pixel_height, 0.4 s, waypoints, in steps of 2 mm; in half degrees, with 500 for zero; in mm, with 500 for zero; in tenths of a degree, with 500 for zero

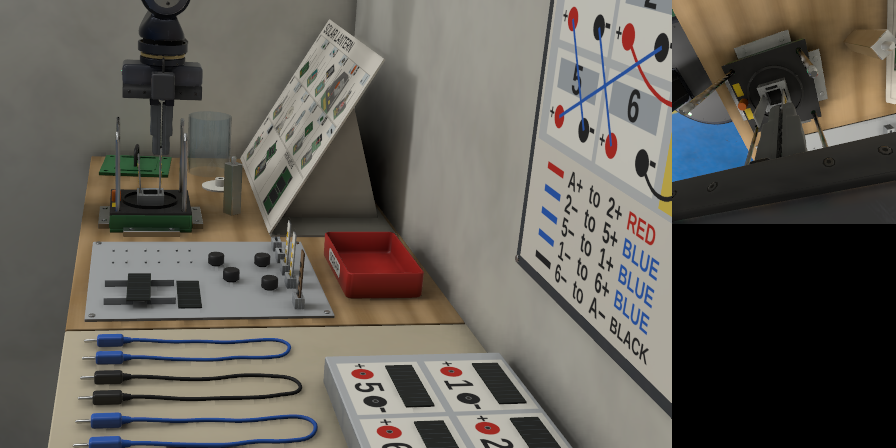R -231 369 1424, -1 100 0, 98 1 19, 2. Base. Camera 1283, 2 31 95, 100 -7 0

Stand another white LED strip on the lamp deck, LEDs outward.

R160152451500500500498 B500500500
